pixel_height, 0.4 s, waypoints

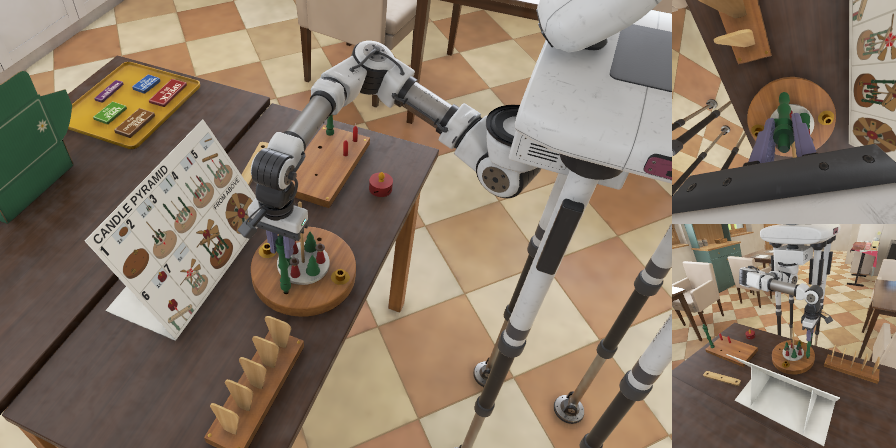R -112 959 814, 1 100 0, -91 1 41, 23. Base. Camera 1146, 0 73 68, 100 0 0

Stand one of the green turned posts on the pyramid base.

R281252175500500500477 B500500500
